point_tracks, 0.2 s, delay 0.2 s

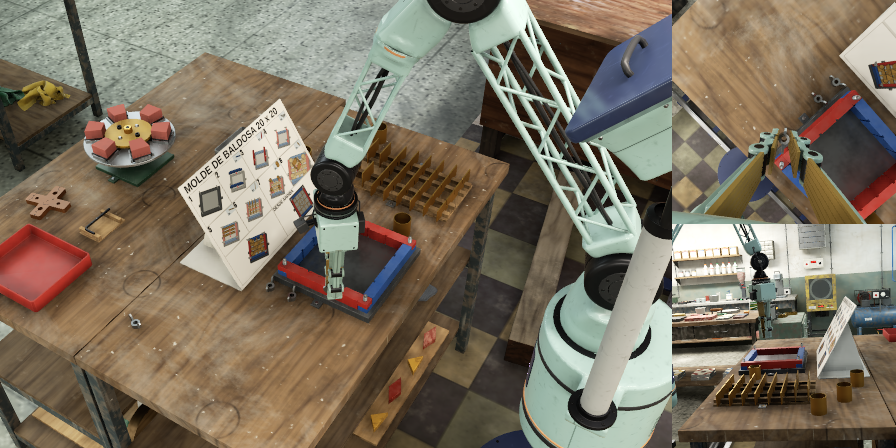R -5 139 1744, -2 74 68, -13 -67 73, 20. Base. Camera 1403, 0 -73 -68
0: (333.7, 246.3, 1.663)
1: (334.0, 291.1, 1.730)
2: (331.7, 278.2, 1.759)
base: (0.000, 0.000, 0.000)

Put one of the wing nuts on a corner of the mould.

0: (364.5, 244.8, 1.678)
1: (364.8, 287.2, 1.749)
2: (361.6, 278.1, 1.770)
